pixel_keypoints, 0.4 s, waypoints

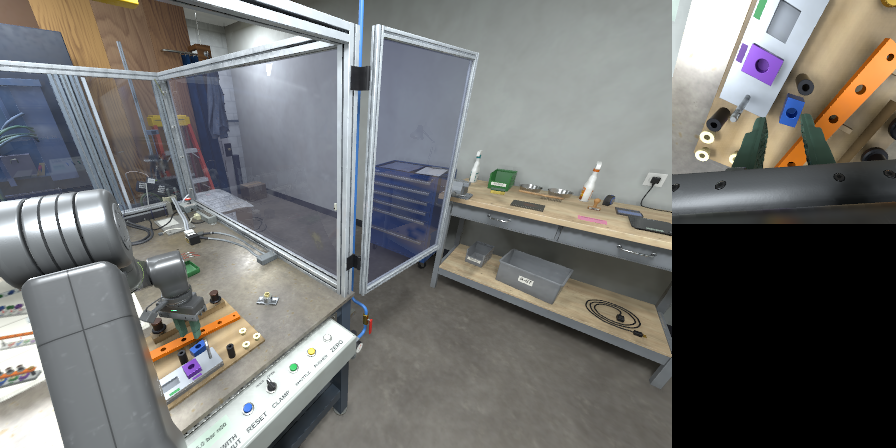R -422 314 730, 0 91 42, -99 -6 14, 33. Base. Camera 707, 0 -91 -42

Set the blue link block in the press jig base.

R351628561366678546356666570 B500500500
